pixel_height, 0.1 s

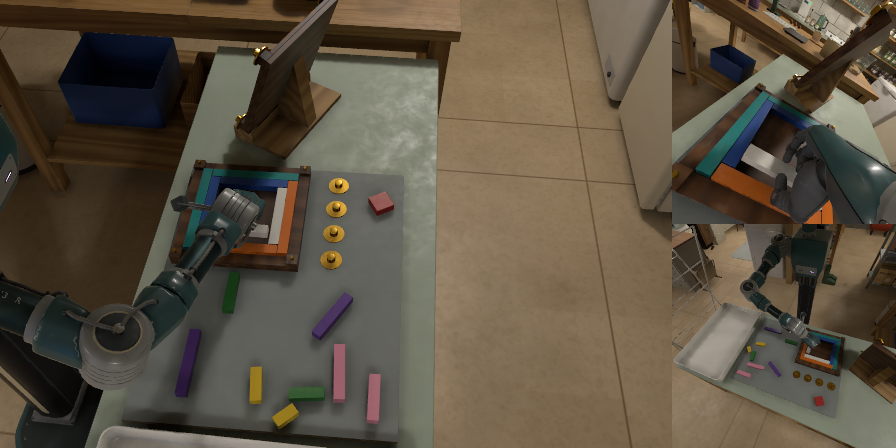R -218 1078 777, -16 99 1, 12 1 99, 8, tips 18 30 107, 19 62 108, 6 45 63, -10 43 56, -22 42 51. Base. Camera 1144, 0 81 59, 100 1 0

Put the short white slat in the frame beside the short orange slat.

R235230053501499505492t501509495i501490495m500500500r500500500l500500500 B500500500
